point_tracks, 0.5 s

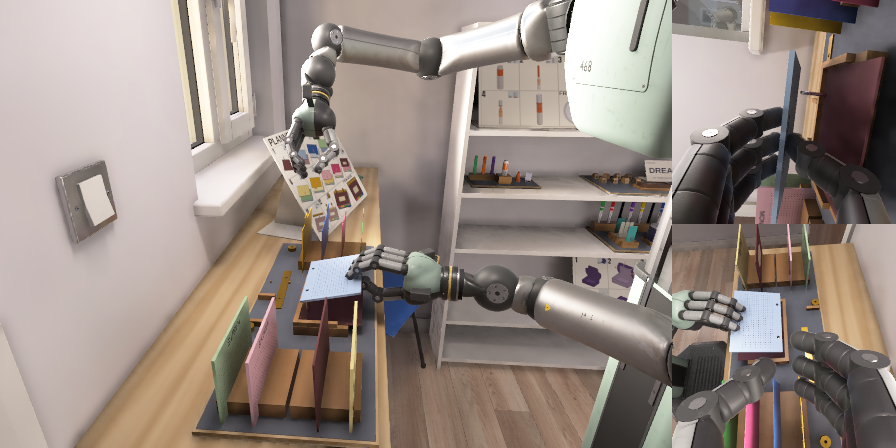R -52 -117 816, -5 92 -38, -100 -3 6, 12, tips 0 -16 145, 23 14 146, 0 14 146, -23 14 146. L 40 90 738, -96 -7 28, 5 92 40, 0, tips 0 8 144, 23 -7 146, 0 -7 146, -23 -7 146. Base. Camera 455, 0 -92 -38
0: (313.7, 115.3, 0.862)
1: (317.3, 164.6, 0.815)
2: (301.2, 164.2, 0.817)
3: (0.000, -0.016, 0.145)
4: (0.023, 0.014, 0.146)
5: (0.000, 0.014, 0.146)
6: (-0.023, 0.014, 0.146)
10: (424.7, 279.5, 0.704)
11: (357.4, 277.2, 0.742)
12: (357.1, 267.6, 0.734)
13: (0.000, 0.008, 0.144)
14: (0.023, -0.007, 0.146)
15: (0.000, -0.007, 0.146)
16: (-0.023, -0.007, 0.146)
base: (0.000, 0.000, 0.000)

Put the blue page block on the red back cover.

0: (313.7, 115.2, 0.861)
1: (317.5, 164.7, 0.815)
2: (301.1, 164.3, 0.817)
4: (0.023, 0.015, 0.146)
5: (0.000, 0.015, 0.146)
6: (-0.023, 0.015, 0.146)
10: (423.6, 284.0, 0.708)
11: (356.8, 281.7, 0.746)
12: (356.5, 272.2, 0.738)
13: (0.000, -0.019, 0.127)
14: (0.023, 0.010, 0.138)
15: (0.000, 0.010, 0.138)
16: (-0.023, 0.009, 0.138)
